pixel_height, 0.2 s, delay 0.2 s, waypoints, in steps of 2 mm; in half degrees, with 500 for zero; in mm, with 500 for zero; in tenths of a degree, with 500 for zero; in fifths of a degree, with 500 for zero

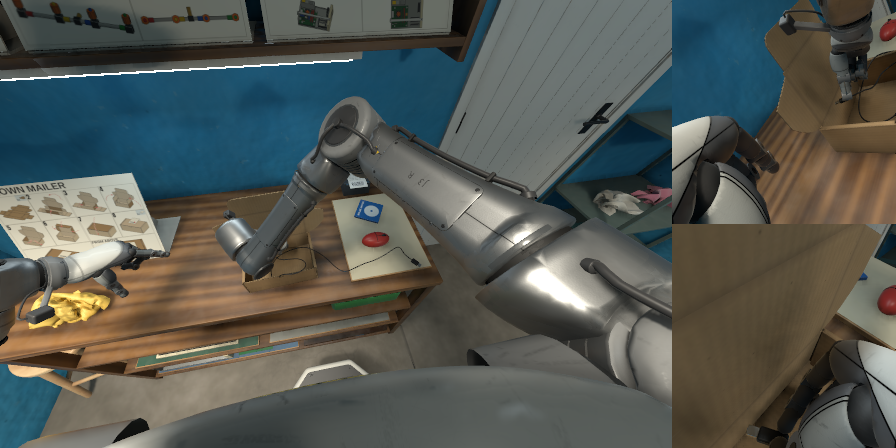R -223 638 390, -39 91 15, 82 27 51, 0, tips 18 41 123, 19 62 124, 7 49 67, -11 46 60. L -484 530 250, 7 99 12, -50 14 -86, 73, tips 9 10 133, 16 -112 134, 6 -47 80, -11 -43 71. Base. Head -10 52. Camera 1542, 0 79 61, 100 0 0

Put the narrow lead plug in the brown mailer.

R268254440501500499500t500512494i502488494m500499501r500499500 L144272506500500501499t501500500i500500500m500500500r500500500 B500500500
